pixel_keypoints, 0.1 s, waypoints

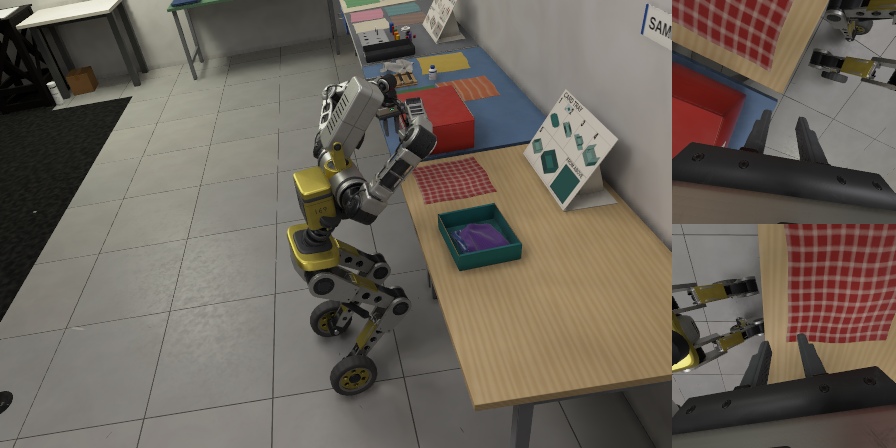R 304 -254 2001, 14 77 62, 94 -30 16, 36. L 232 -382 2191, 15 81 57, -94 29 -16, 34. Base. Camera 2006, -15 -79 -59

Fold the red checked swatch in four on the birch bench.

R577357500572402500586395500 L552321500549364500561359500 B510499440
